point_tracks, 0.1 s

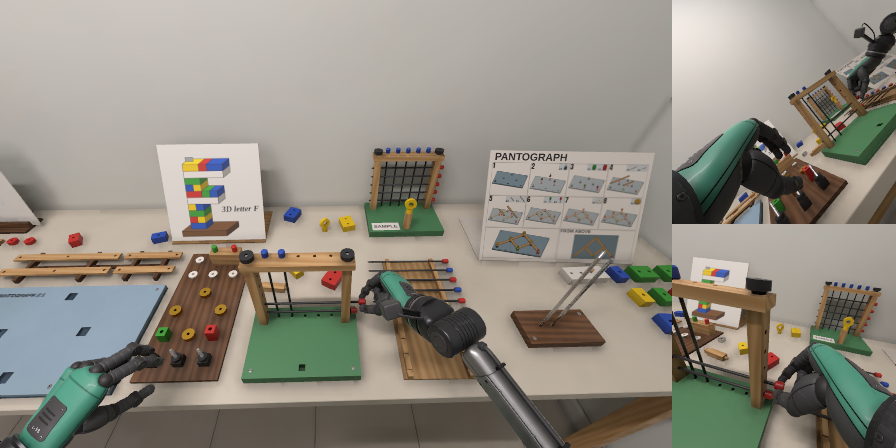R 60 164 600, -54 49 68, 2 -80 60, 1, tips 15 35 124, 16 58 126, 7 44 66, -10 42 59, -22 41 54. L -305 242 460, 34 8 94, -31 95 4, 36, tips 19 -16 126, 21 -67 126, 4 -67 125, -9 -33 68, -20 -33 62. Base. Head 0 35. Camera 1354, 0 -77 -64
0: (403.2, 280.2, 0.519)
1: (363.4, 305.3, 0.594)
2: (363.1, 295.5, 0.607)
3: (0.015, 0.035, 0.124)
4: (0.016, 0.058, 0.126)
5: (0.007, 0.044, 0.066)
6: (-0.010, 0.042, 0.059)
7: (-0.022, 0.041, 0.054)
10: (53.6, 412.9, 0.347)
11: (142.7, 388.0, 0.461)
12: (152.6, 356.1, 0.459)
13: (0.019, -0.016, 0.126)
14: (0.021, -0.067, 0.126)
15: (0.004, -0.067, 0.125)
16: (-0.009, -0.033, 0.068)
17: (-0.020, -0.033, 0.062)
base: (0.000, 0.000, 0.000)
head: (0.002, 0.616)

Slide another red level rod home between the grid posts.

0: (396.8, 280.2, 0.518)
1: (358.2, 304.9, 0.594)
2: (358.1, 295.8, 0.606)
3: (0.016, 0.040, 0.123)
4: (0.016, 0.054, 0.124)
7: (-0.021, 0.041, 0.054)
10: (53.5, 413.0, 0.347)
11: (142.7, 388.1, 0.461)
12: (152.5, 356.1, 0.459)
16: (-0.010, -0.033, 0.067)
17: (-0.019, -0.033, 0.062)
